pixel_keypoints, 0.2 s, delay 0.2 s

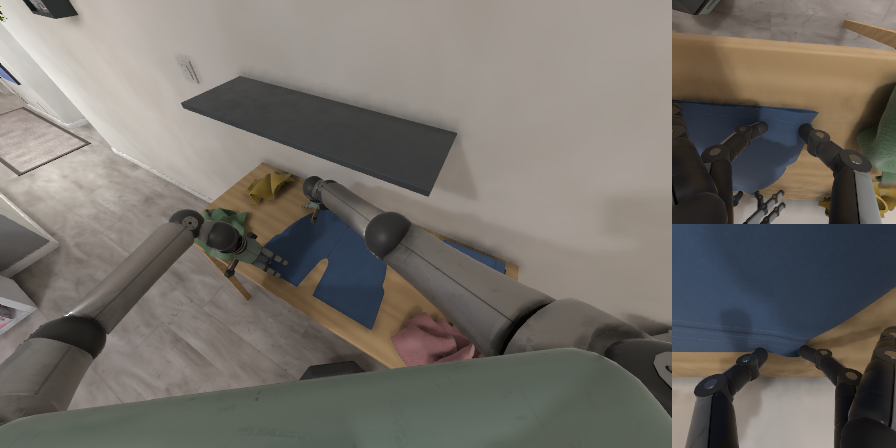R -32 -67 946, 16 21 96, -94 -27 22, 35, tips 0 -28 145, 23 102 130, 0 25 147, -23 102 130. L -267 118 801, 16 37 92, -86 -40 31, 33, tips 0 26 145, 23 -103 129, 0 -26 146, -23 -103 129. Base. Head -6 52. Camera 724, 0 -61 -79

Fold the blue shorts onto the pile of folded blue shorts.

R485463503496477505489474500t500506500i500501499m500493500r500501499 L407534502421545498429551506t500494500i500500500m500506500r500500500 B500500500 E500499
